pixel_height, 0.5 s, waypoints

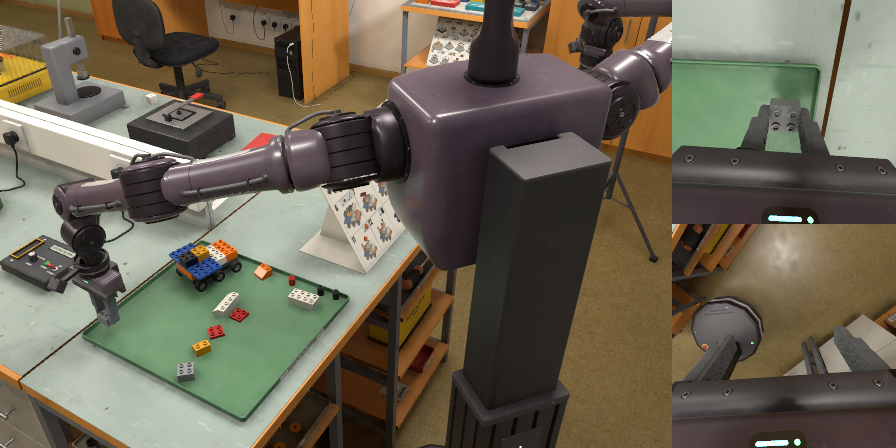R 560 667 1366, 0 100 0, 95 0 32, 110. L -508 916 1004, -1 100 1, -83 -1 56, 30. Base. Camera 970, -2 57 82, 100 3 0

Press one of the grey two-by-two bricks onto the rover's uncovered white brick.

R583118302500500500500 L169251120500516500470 B500500500
